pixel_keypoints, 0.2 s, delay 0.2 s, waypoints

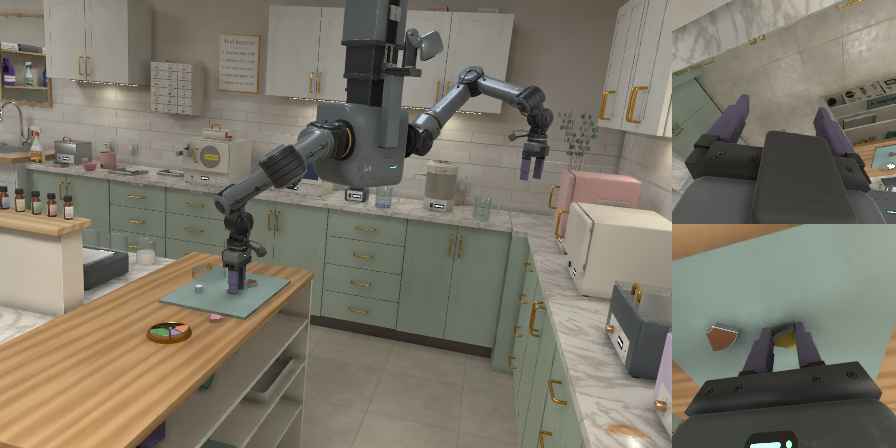R -308 195 1681, -8 97 23, -31 19 -93, 32. L 708 -174 1973, -8 97 23, -70 11 -70, 94. Base. Camera 1506, 8 -97 -23

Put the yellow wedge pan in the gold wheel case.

R402532499402587490399589507 L698378500 B500500500
